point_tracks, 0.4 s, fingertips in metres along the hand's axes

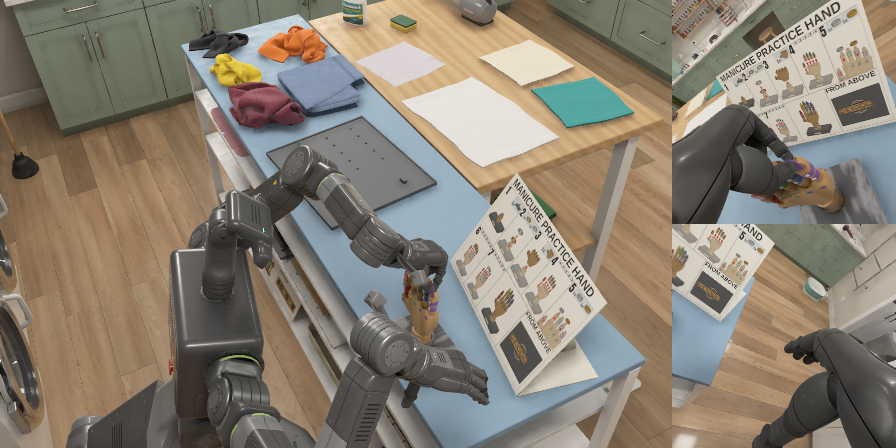R 173 279 1120, 6 73 68, 97 -20 14, 96, tips 15 -12 123, 21 106 124, 4 106 125, -13 107 122, -28 104 102. L 195 127 1387, 15 70 70, -82 49 -30, 0, tips 14 -42 123, 16 -56 126, 6 -45 63, -11 -43 56, -22 -42 51. Base. Camera 1296, -5 -73 -68
0: (444.1, 348.4, 1.038)
1: (406.6, 400.7, 1.112)
2: (473.3, 384.1, 1.128)
3 thumb: (0.015, -0.012, 0.123)
4 index: (0.021, 0.106, 0.124)
5 middle: (0.004, 0.106, 0.125)
6 ring: (-0.013, 0.107, 0.122)
7 little: (-0.028, 0.104, 0.102)
10: (426.8, 245.4, 1.303)
11: (426.6, 287.6, 1.384)
12: (434.2, 282.6, 1.390)
13 thumb: (0.014, -0.042, 0.123)
14 index: (0.016, -0.056, 0.126)
15 middle: (0.006, -0.045, 0.063)
16 ring: (-0.011, -0.043, 0.056)
17 little: (-0.022, -0.042, 0.051)
base: (0.000, 0.000, 0.000)

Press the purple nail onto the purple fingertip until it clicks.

0: (444.0, 348.3, 1.038)
1: (406.5, 400.6, 1.112)
2: (473.3, 384.0, 1.128)
10: (426.8, 243.0, 1.299)
11: (426.0, 285.7, 1.380)
12: (434.4, 280.2, 1.387)
13 thumb: (0.014, -0.035, 0.123)
14 index: (0.015, -0.062, 0.126)
15 middle: (0.006, -0.044, 0.066)
16 ring: (-0.011, -0.042, 0.057)
17 little: (-0.022, -0.041, 0.052)
